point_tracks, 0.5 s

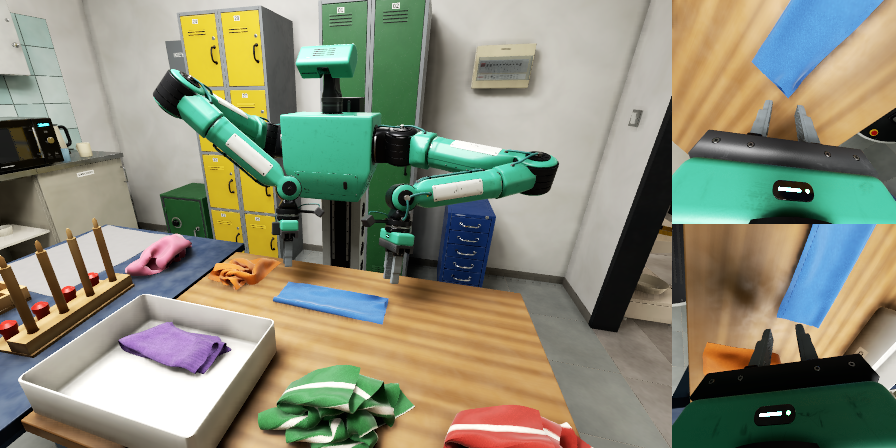R -140 107 918, -2 100 8, 25 8 -97, 34. L 145 138 834, -11 99 10, -24 -12 96, 34. Base. Camera 516, 0 -93 -38
0: (287.0, 218.6, 0.908)
1: (285.8, 258.2, 0.944)
2: (287.6, 261.9, 0.892)
10: (395.9, 230.6, 0.822)
11: (386.0, 272.8, 0.860)
12: (394.4, 278.7, 0.808)
base: (0.000, 0.000, 0.000)

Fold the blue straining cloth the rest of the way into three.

0: (282.5, 219.8, 0.890)
1: (281.8, 259.2, 0.932)
2: (289.4, 263.2, 0.887)
10: (396.4, 232.9, 0.800)
11: (383.3, 273.9, 0.847)
12: (397.3, 281.5, 0.803)
